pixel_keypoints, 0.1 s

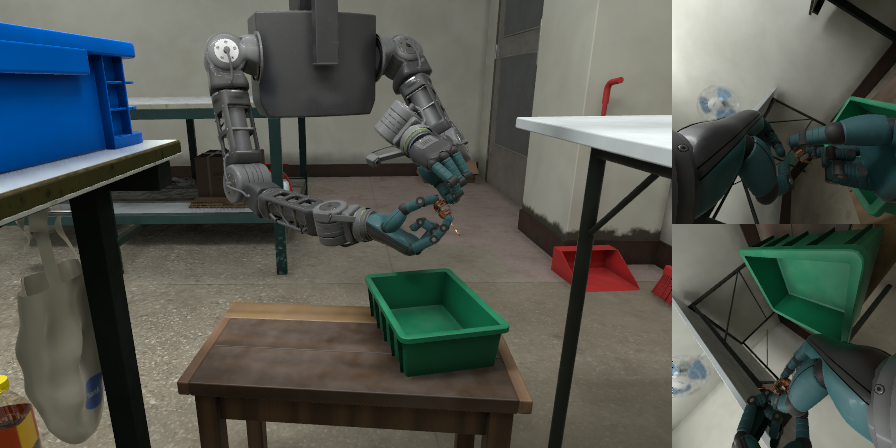R 172 -22 771, 67 -56 -49, 52 83 -23, 14, tips 16 28 124, 16 68 125, 6 45 62, -10 43 56. L 207 -34 772, 51 85 -12, 2 13 99, 2, tips 17 -34 106, 18 -58 108, 6 -44 67, -10 -41 60. Base. Camera 814, -2 -96 -29

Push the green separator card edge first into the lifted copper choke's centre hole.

R549535500597472498604486502t501514496i502484496m500500500r500500500 L582380501619469499621466505t500499499i500502499m500500499r500500500 B500500500
